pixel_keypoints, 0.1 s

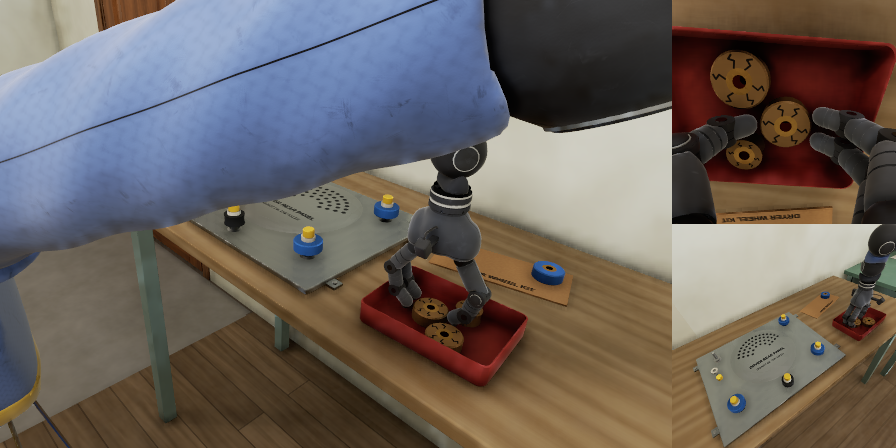R 157 134 759, -4 89 45, -77 -32 55, 58, tips 0 -41 170, 15 39 169, -15 41 169. Base. Camera 466, 6 -89 -45

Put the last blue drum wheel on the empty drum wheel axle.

R608503486621617484575586488t500499499i500501500m500499500 B500500500
